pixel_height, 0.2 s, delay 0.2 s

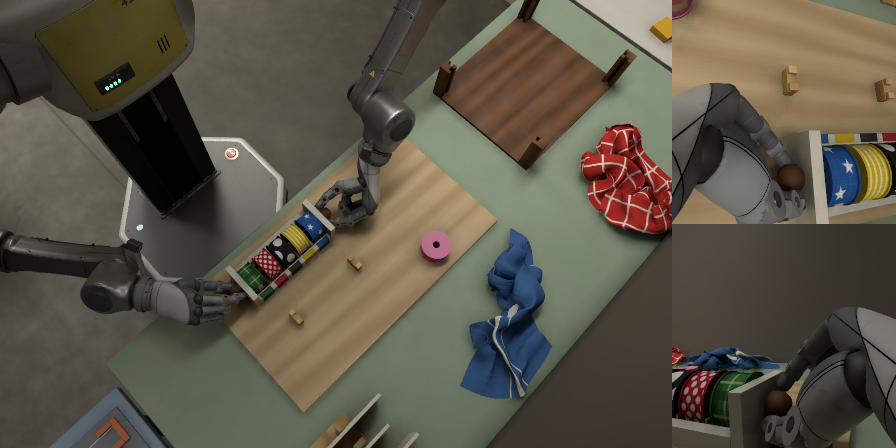R -192 1035 246, 82 51 25, 55 -60 -58, 14, tips 15 28 134, 16 72 135, 7 46 80, -11 43 71. L -12 1038 410, -83 50 -24, -54 -63 56, 13, tips 15 -30 134, 17 -71 136, 7 -47 80, -11 -44 71. Base. Camera 1093, 0 94 35, 100 0 0

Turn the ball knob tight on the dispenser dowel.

R233291059524500523490t501510498i502489498m500501498r500500499 L326211055476500477487t501483495i502517494m500500496r500500497 B500500500
